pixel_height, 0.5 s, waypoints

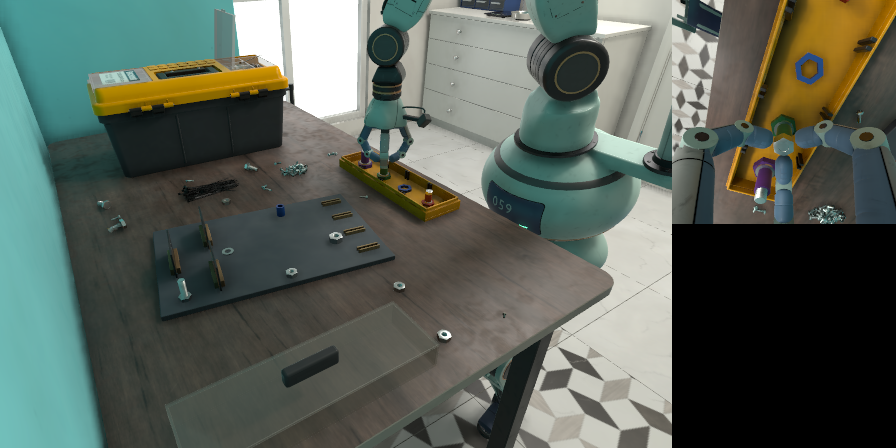R 103 410 910, 1 100 -1, -92 1 -39, 25, tips 0 -21 132, 18 11 133, -18 10 133. Base. Camera 453, -1 53 85, 100 1 0

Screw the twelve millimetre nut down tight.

R383162043499373500499t500500500i500500500m501500500 B500500500
